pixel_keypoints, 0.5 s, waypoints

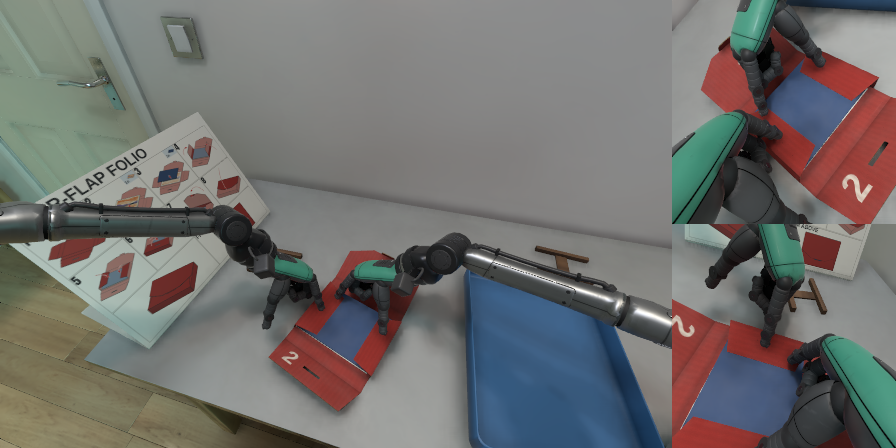R 47 170 587, -21 86 46, -74 -44 50, 69, tips 17 -11 124, 15 103 124, 6 44 74, -10 40 66, -19 35 61. L -78 170 568, -5 93 37, -84 16 -52, 67, tips 15 9 124, 18 -103 125, 6 -43 74, -10 -40 66, -19 -34 61. Base. Head 4 38. Camera 1318, -1 -72 -70

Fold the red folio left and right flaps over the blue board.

R537555511539646511506611507t498501501i500500500m500500500r500500500l501500500 L459549507436642505477622506t500500500i497500500m500500500r500500499l500500500 B500500500
